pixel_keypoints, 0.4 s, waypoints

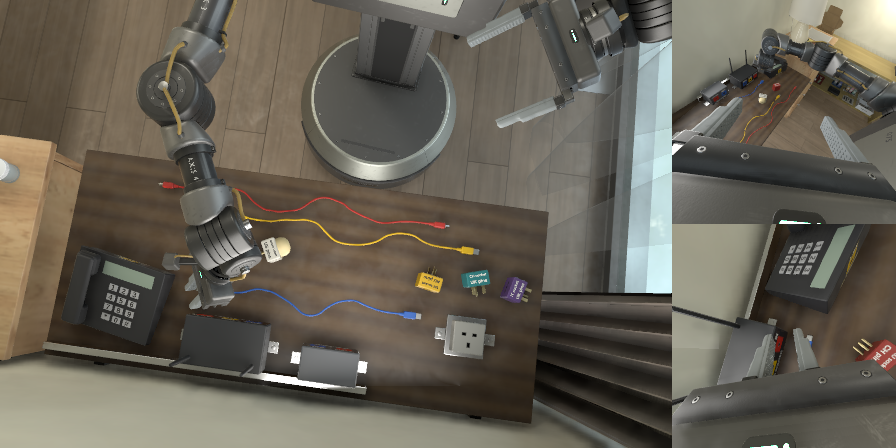R -280 140 992, -53 48 70, -33 -88 35, 28. L 210 -196 680, -85 31 43, -29 -95 12, 110. Base. Camera 1919, 0 -13 -99

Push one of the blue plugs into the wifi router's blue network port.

R408590564382614572381581563 L748220500
